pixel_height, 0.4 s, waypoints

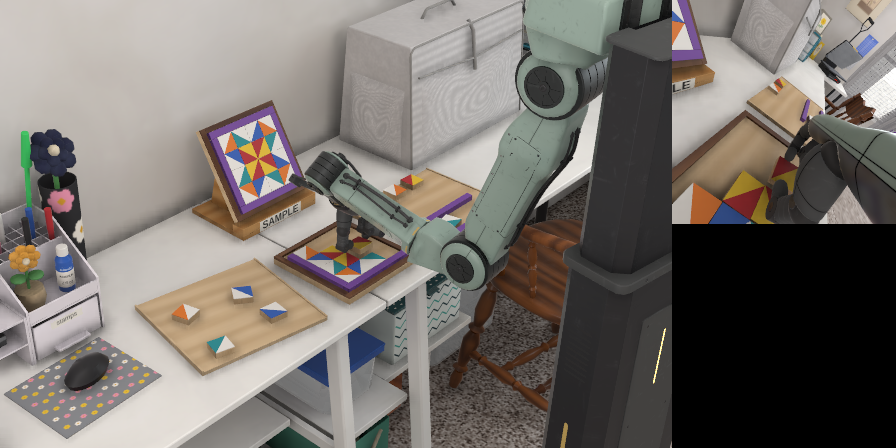R 60 1238 1924, 0 100 0, 67 0 74, 20, tips 23 29 129, 23 82 131, 8 54 76, -13 52 68. Base. Camera 1283, 0 53 85, 100 -1 0

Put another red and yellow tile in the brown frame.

R358244043500500499485t500503498i501496498m500499501r500500500 B500500500
